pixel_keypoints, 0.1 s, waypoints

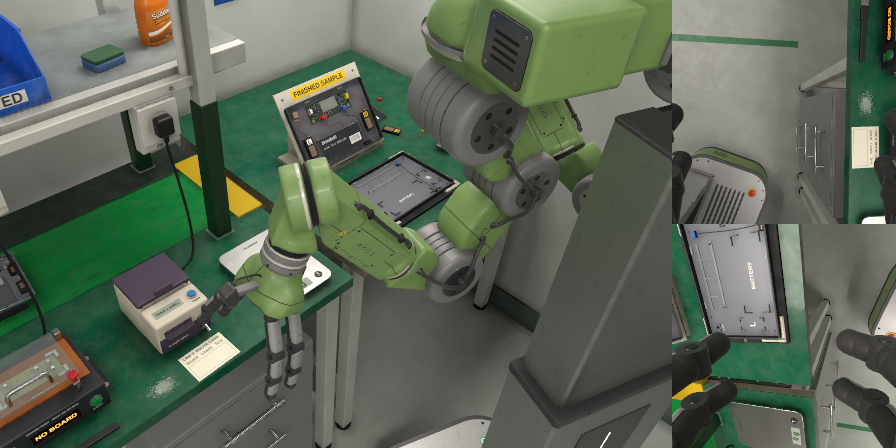R 266 -175 1297, -24 56 80, 58 74 -34, 67, tips 18 -42 144, 18 41 144, -18 41 144, -18 -41 144. L -122 168 826, -36 81 47, -68 -57 46, 126, tips 18 74 147, 18 -74 147, -18 -74 147, -18 74 147. Base. Camera 1746, 3 -76 -65

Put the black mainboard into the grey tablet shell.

R646317501608355502636400500i500500500m500500500r500500500 L438580502379629502444734502 B578412526
